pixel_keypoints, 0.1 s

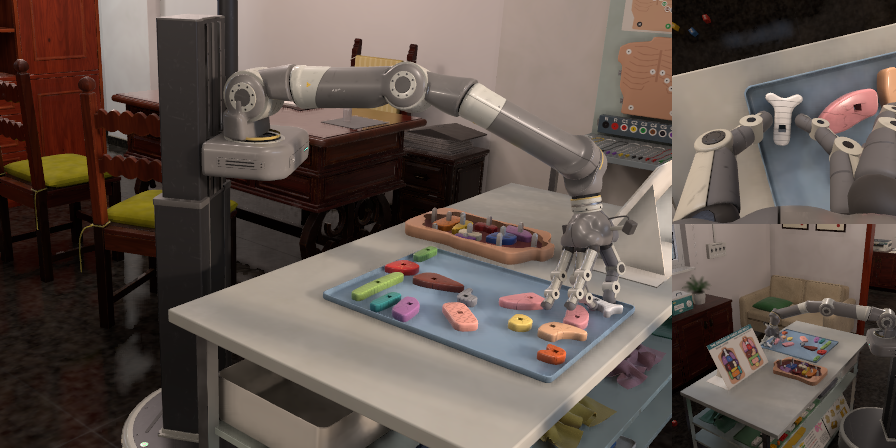R 533 148 1540, 15 99 3, -83 14 -54, 30, tips 0 -28 176, 30 124 158, 0 26 178, -30 122 160. Base. Camera 1450, 4 -95 -31

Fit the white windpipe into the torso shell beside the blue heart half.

R752521500768605499754611501t500505500i500501499m500495500r500504496 B500500500
